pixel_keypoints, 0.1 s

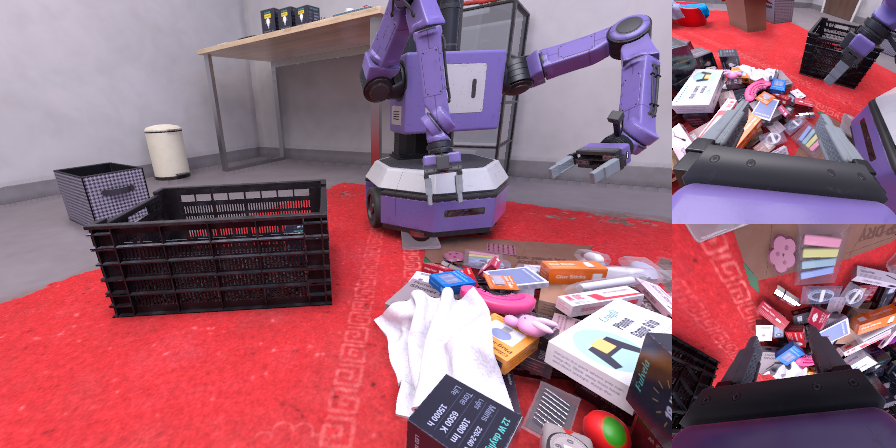R 296 -66 891, 10 99 4, 96 -9 -26, 66. L 582 -123 802, -86 48 -16, -31 -24 92, 94. Camera 461, -4 -94 -34

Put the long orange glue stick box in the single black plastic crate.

R623396482613466479648458461 L772388499716418499761425499
